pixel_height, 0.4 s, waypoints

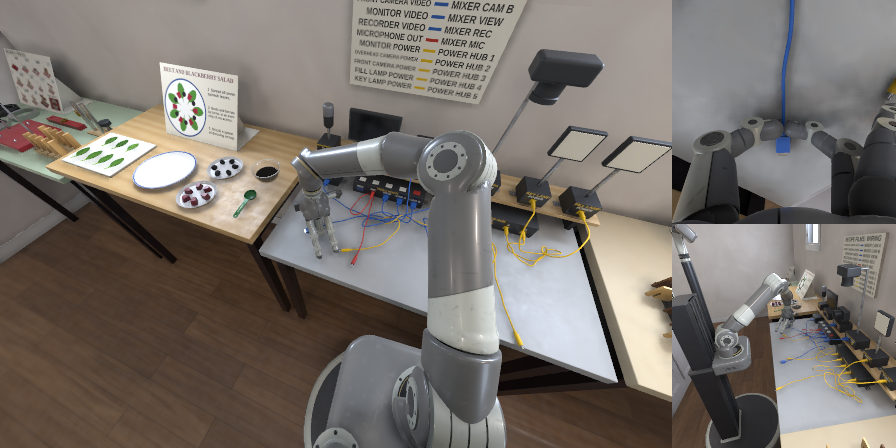R -72 696 526, 2 100 -4, 35 -5 -93, 0, tips 0 -13 158, 30 123 159, 0 10 161, -30 124 157. Base. Head 16 52. Camera 701, 0 79 62, 100 0 0

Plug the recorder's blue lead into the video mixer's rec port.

R316227008t500503498i500499500m500494497r500494505 B500500500 E500500
